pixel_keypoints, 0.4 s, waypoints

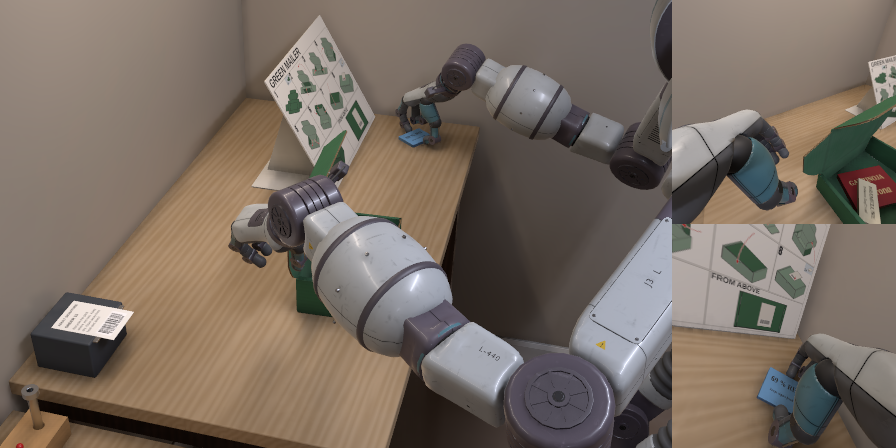R 205 -217 2213, -1 84 54, -59 -44 68, 30, tips 24 23 137, 24 93 137, 9 54 80. L -93 54 1451, 19 53 82, 89 25 -37, 42, tips 22 -27 153, 30 -89 155, 6 -89 155. Base. Camera 1028, 1 -84 -54

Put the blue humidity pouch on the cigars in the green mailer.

R583282486586353488576345484t500504499i500497500m500501499 L424488500458554501428541500t500500500i500500500m500500500 B500500500
